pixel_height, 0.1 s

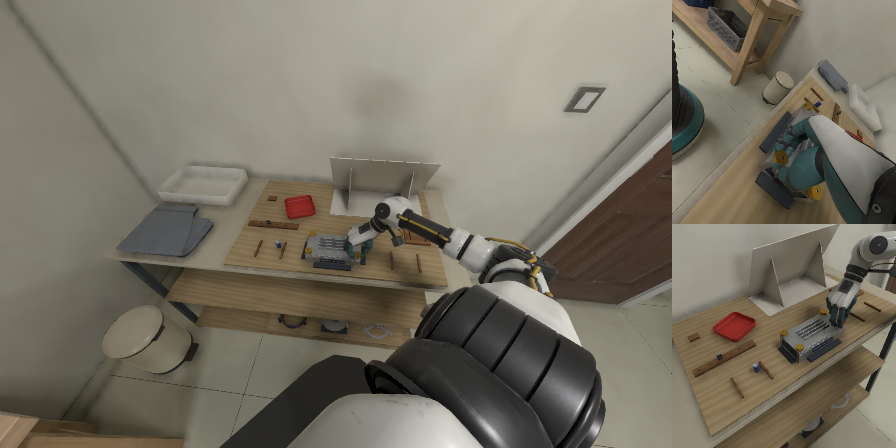R 78 640 474, 0 100 1, -100 0 -6, 15, tips 16 32 123, 24 62 125, 6 63 124, -10 43 56, -22 42 51. Base. Head -39 45. Camera 719, 0 72 70, 100 0 0

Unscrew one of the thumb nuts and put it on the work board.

R357253079500452500485t500523491i497487495m500488495r500500500l501500500 B500500500
